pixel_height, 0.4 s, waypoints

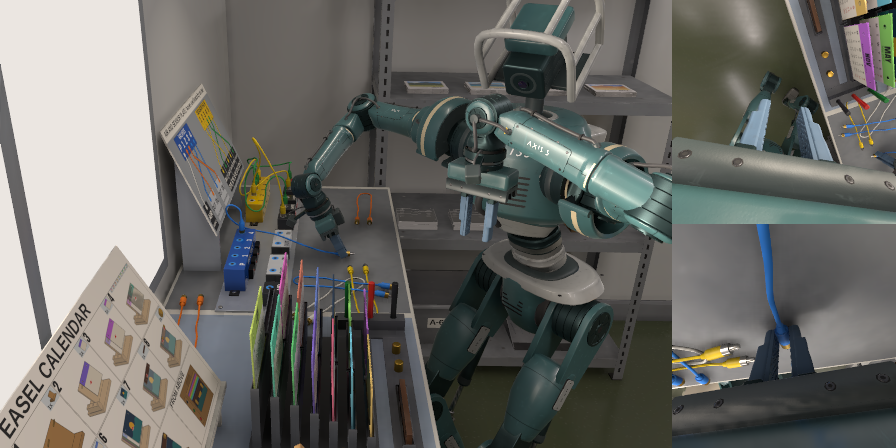R 29 788 1573, 45 89 2, -7 1 100, 14. L 254 486 1058, 0 100 -1, -80 1 60, 32. Base. Camera 807, 1 41 91, 100 -2 0

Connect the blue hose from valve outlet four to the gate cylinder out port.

R336233070511506529493 L476230322 B500500500
